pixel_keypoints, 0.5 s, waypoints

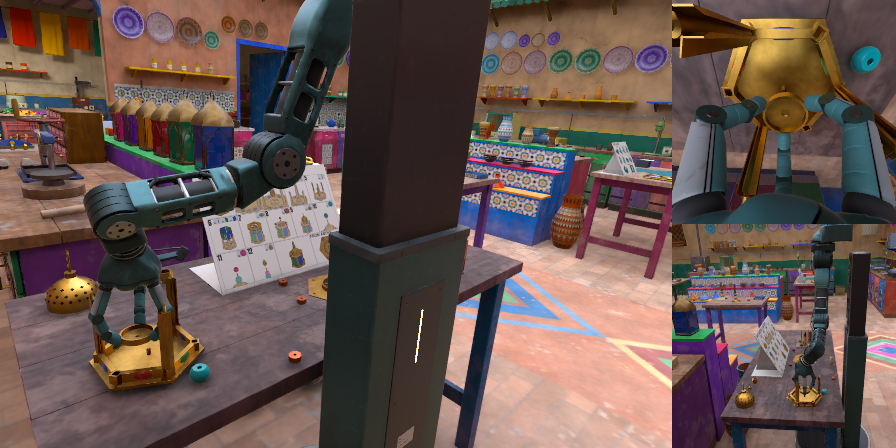R -349 184 699, -5 96 28, 29 28 -91, 51, tips 0 -32 153, 31 18 152, -29 17 153. Base. Camera 466, 6 -96 -29

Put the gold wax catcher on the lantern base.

R297572509305654498300678518t500503499i496497499m504497499
